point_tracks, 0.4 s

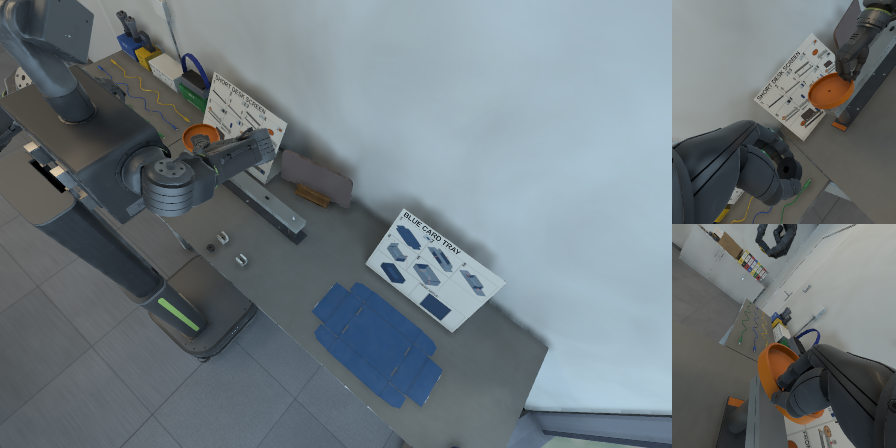R -533 -288 1298, -24 19 95, -40 -91 8, 0, tips 13 33 104, 18 44 106, 3 40 105, -10 41 102, -22 40 92. L -793 -432 1195, -12 48 87, -78 50 -38, 22, tips 12 -20 104, 20 -54 105, 4 -55 104, -8 -36 47, -19 -35 43. Base. Camera 1251, 12 -47 -87
0: (193.9, 136.0, 1.184)
1: (200.0, 151.8, 1.297)
2: (198.1, 147.2, 1.299)
3: (0.013, 0.033, 0.104)
4: (0.018, 0.044, 0.106)
5: (0.003, 0.040, 0.105)
6: (-0.010, 0.041, 0.102)
7: (-0.022, 0.040, 0.092)
10: (98.8, 74.5, 1.091)
11: (109.5, 105.4, 1.187)
12: (121.3, 101.2, 1.203)
13: (0.012, -0.020, 0.104)
14: (0.020, -0.054, 0.105)
15: (0.004, -0.055, 0.104)
16: (-0.008, -0.036, 0.047)
17: (-0.019, -0.035, 0.043)
base: (0.000, 0.000, 0.000)

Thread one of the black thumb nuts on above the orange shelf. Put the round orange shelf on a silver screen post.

0: (194.0, 138.0, 1.196)
1: (199.9, 153.4, 1.309)
2: (198.0, 148.9, 1.311)
3: (0.011, 0.063, 0.088)
4: (0.015, 0.021, 0.093)
5: (0.004, 0.035, 0.102)
6: (-0.010, 0.039, 0.101)
7: (-0.021, 0.038, 0.091)
10: (98.9, 74.6, 1.090)
11: (111.8, 104.7, 1.190)
12: (119.3, 102.1, 1.200)
13: (0.014, -0.045, 0.095)
14: (0.018, -0.042, 0.101)
15: (0.005, -0.041, 0.098)
17: (-0.018, -0.035, 0.043)
